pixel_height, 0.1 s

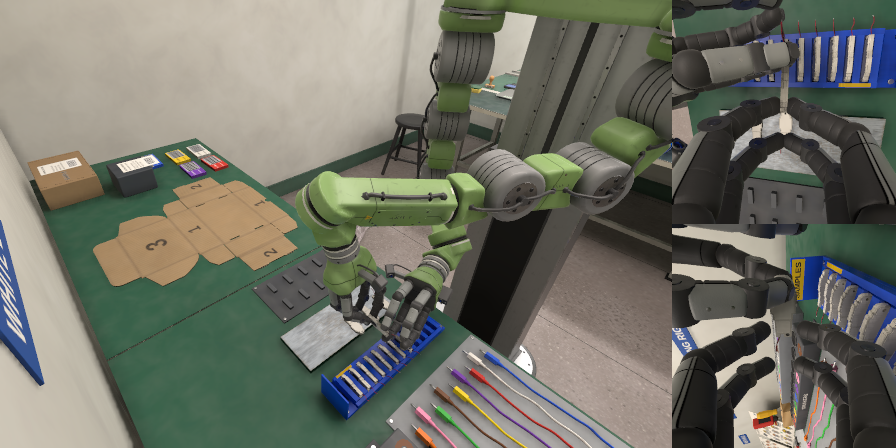R 122 540 410, -55 20 -81, 15 98 14, 22, tips 19 -19 147, 18 19 147, -18 17 146, -18 -17 146. L 64 538 460, 28 96 -2, -75 21 -63, 1, tips 18 8 146, 18 -9 147, -18 -5 146, -18 6 146. Base. Camera 636, 1 59 81, 100 -2 0

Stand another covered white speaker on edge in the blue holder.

R397331096500500500501t500500500i500501500m500501500r500499500 L362310098500500500499t500489495i500517492m500515493r500485493 B500500500
